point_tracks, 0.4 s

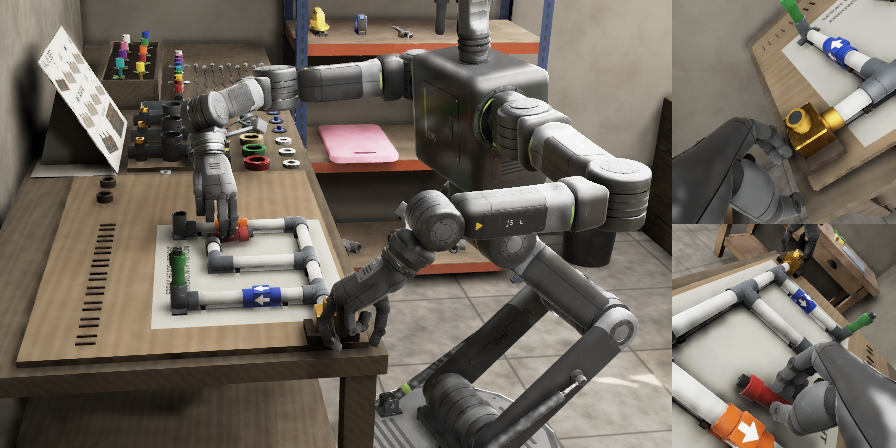R -209 8 1715, -2 92 38, 28 37 -88, 8, tips 15 35 124, 24 58 125, 6 58 125, -10 40 66, -21 39 59. L 29 173 1371, -3 92 38, 99 -3 15, 42, tips 15 -18 124, 24 -75 125, 6 -75 125, -10 -40 66, -21 -39 59. Base. Camera 1571, 2 -92 -38
0: (222.0, 166.6, 1.669)
1: (222.4, 224.4, 1.727)
2: (224.9, 230.1, 1.702)
3: (0.015, 0.035, 0.124)
4: (0.024, 0.058, 0.125)
5: (0.006, 0.058, 0.125)
6: (-0.010, 0.040, 0.066)
7: (-0.021, 0.039, 0.059)
10: (357.2, 265.6, 1.325)
11: (374.5, 337.1, 1.375)
12: (333.6, 339.2, 1.366)
13: (0.015, -0.018, 0.124)
14: (0.024, -0.075, 0.125)
15: (0.006, -0.075, 0.125)
16: (-0.010, -0.040, 0.066)
17: (-0.021, -0.039, 0.059)
base: (0.000, 0.000, 0.000)

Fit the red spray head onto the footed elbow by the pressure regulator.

0: (230.6, 169.6, 1.657)
1: (230.7, 227.7, 1.716)
2: (233.4, 233.4, 1.691)
3: (0.015, 0.035, 0.125)
4: (0.024, 0.059, 0.126)
6: (-0.010, 0.040, 0.065)
10: (357.1, 265.8, 1.325)
11: (374.2, 337.2, 1.375)
12: (333.6, 339.3, 1.366)
16: (-0.010, -0.040, 0.065)
17: (-0.021, -0.039, 0.060)
